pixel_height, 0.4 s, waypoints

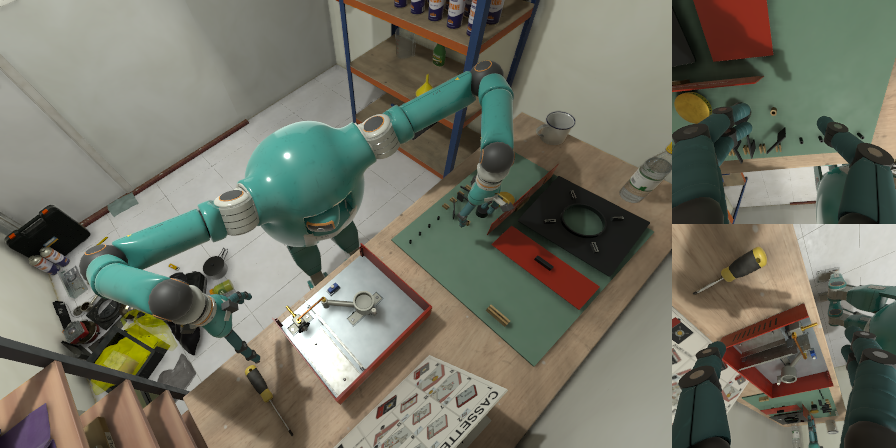R -307 771 239, 25 96 7, -33 1 94, 126, tips 0 -75 145, 12 74 147, -12 74 147. L 288 864 562, 0 100 0, -86 0 -51, 73, tips 0 46 146, 12 -45 147, -12 -44 147. Base. Camera 972, -11 83 54, 99 13 0

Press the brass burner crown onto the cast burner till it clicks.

R248325201500500500500t500500500i500500500m500500500 L505192068501484500501t500500500i500500500m500500500 B500500500
